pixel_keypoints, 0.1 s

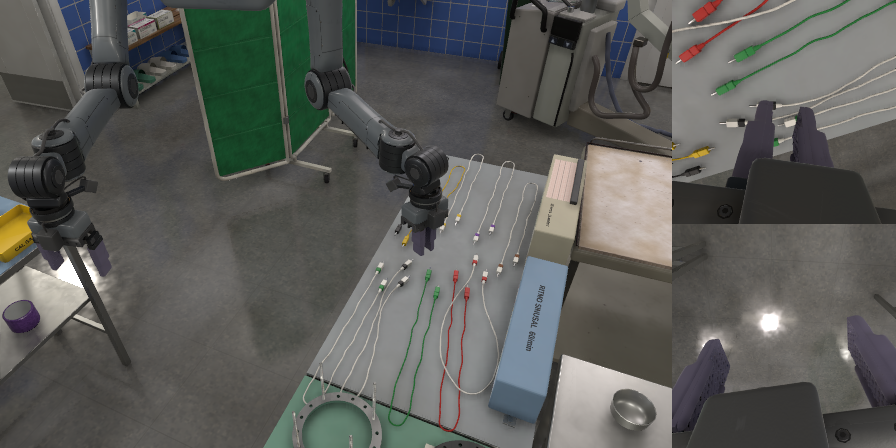R -501 79 1016, 3 76 65, -98 -10 17, 94. L 199 50 1176, 7 80 59, -83 38 -42, 19. Base. Camera 996, -3 -76 -65

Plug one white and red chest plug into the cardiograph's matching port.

R222488500 L603462529596532525607520527 B500500500
